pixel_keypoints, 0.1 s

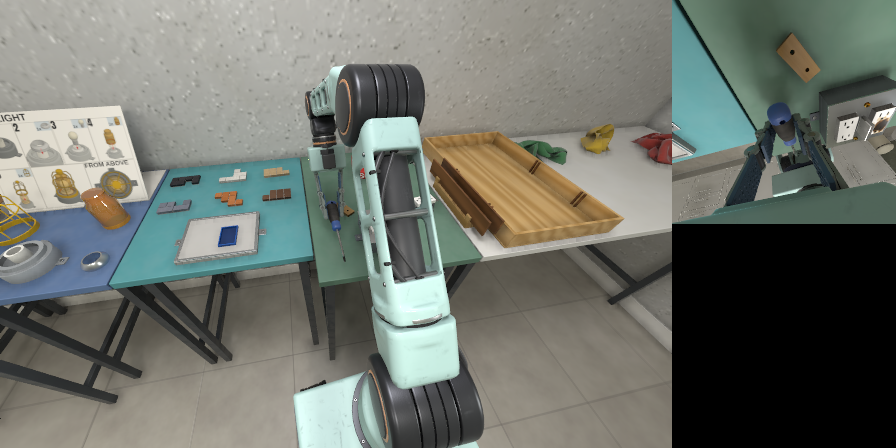R -9 -40 713, 11 92 37, 98 -16 11, 32. Base. Camera 549, 0 -70 -71

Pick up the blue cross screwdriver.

R495396410491459461506456457
